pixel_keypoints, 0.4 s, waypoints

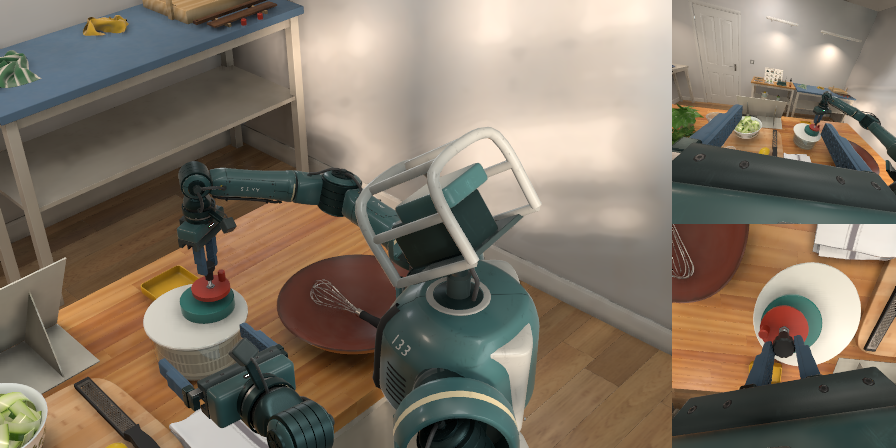R -275 86 1947, 4 84 55, -45 51 -74, 28. L -166 165 1184, -60 -35 72, 80 -32 51, 110. Base. Camera 1345, -5 -84 -55

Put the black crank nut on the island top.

R380486474390555469385563480 L422754500
